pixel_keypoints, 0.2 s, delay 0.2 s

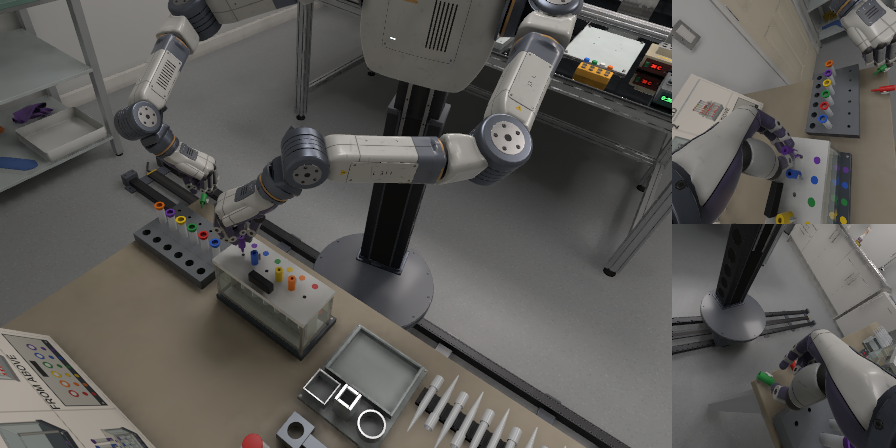R -320 -82 1101, -9 70 71, 99 3 10, 12, tips 15 28 124, 15 66 126, 6 44 74, -10 40 66, -21 40 59. L -170 21 833, -10 70 70, 100 6 8, 5, tips 15 -37 124, 24 -57 125, 6 -58 125, -10 -43 56, -22 -42 51. Camera 1593, 9 -70 -71

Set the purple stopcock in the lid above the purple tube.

R360387500361447500371448499t500500500i500499499m500500500r500500500l500500500 L406439509413517502402514504t500493498i499503499m500504498r500500500l500500500
